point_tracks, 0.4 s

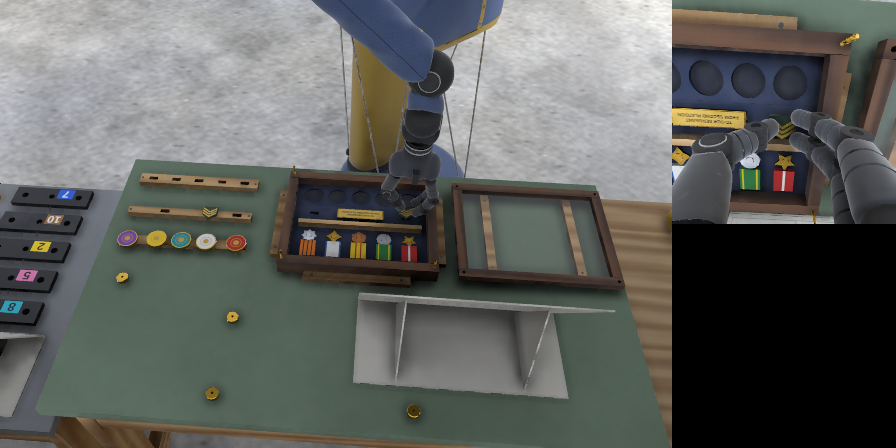R 169 -46 1365, -1 62 78, 100 7 -4, 13, tips 0 -18 177, 15 18 179, -15 18 178. Base. Camera 1094, 1 -63 -78
0: (413.3, 167.8, 1.271)
1: (400.1, 203.0, 1.366)
2: (414.2, 203.9, 1.365)
3: (0.000, -0.018, 0.177)
4: (0.015, 0.018, 0.179)
5: (-0.015, 0.018, 0.178)
base: (0.000, 0.000, 0.000)

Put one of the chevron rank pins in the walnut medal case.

0: (412.4, 168.5, 1.273)
1: (402.4, 203.9, 1.368)
2: (411.0, 204.4, 1.367)
3: (0.000, 0.007, 0.165)
4: (0.015, -0.002, 0.170)
5: (-0.015, 0.000, 0.171)
base: (0.000, 0.000, 0.001)
